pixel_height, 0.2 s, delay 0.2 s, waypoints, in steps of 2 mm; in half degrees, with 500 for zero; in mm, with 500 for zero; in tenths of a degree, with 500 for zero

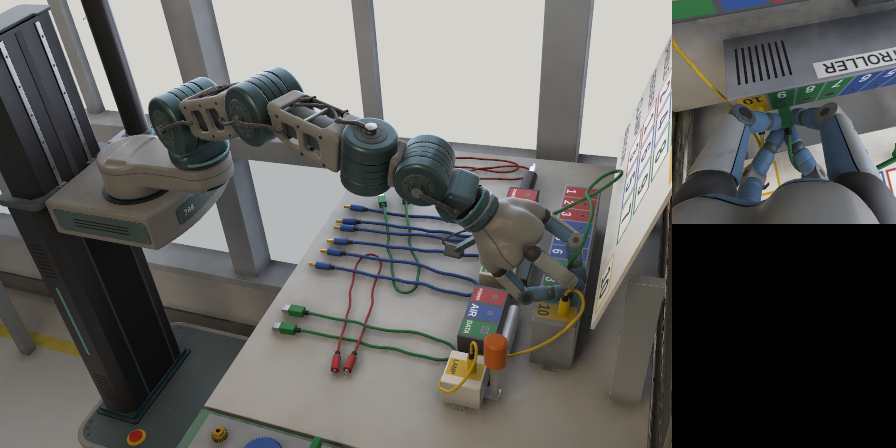R 244 654 709, 72 68 -16, 68 -65 34, 4, tips 0 -14 154, 22 0 158, 0 8 155, -8 0 155. Base. Camera 1634, -7 59 81, 99 12 0

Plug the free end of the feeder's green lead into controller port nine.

R571291481500501498496t500522486i457500469m500466472r533500473 B500500500
